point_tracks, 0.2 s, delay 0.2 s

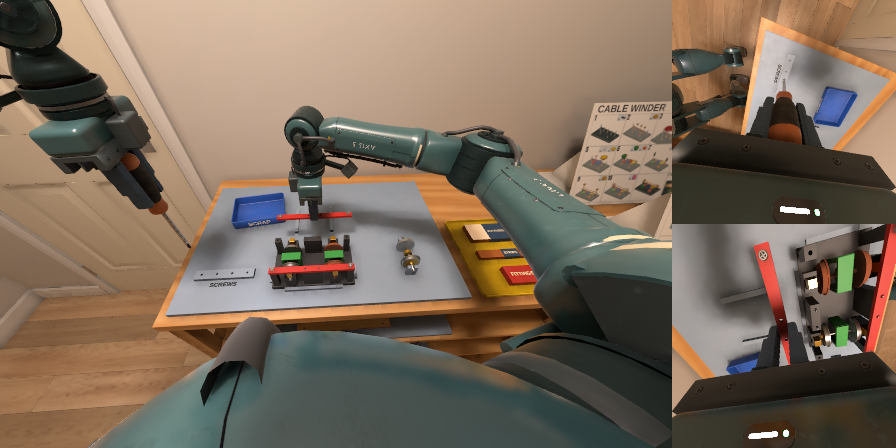R -54 -28 554, 0 69 73, 6 73 -69, 13. L -292 -48 347, 0 69 73, -15 -72 68, 29. Base. Head -18 47. Camera 498, 0 -68 -73
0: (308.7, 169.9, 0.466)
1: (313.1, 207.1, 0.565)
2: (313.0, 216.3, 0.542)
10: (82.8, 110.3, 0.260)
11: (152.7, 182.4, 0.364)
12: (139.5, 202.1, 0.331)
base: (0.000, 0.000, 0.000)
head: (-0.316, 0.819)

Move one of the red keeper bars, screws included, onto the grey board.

0: (314.9, 155.9, 0.532)
1: (317.8, 192.7, 0.627)
2: (317.8, 197.4, 0.613)
10: (82.4, 110.1, 0.260)
11: (148.9, 187.7, 0.354)
12: (143.5, 195.8, 0.340)
head: (-0.314, 0.819)
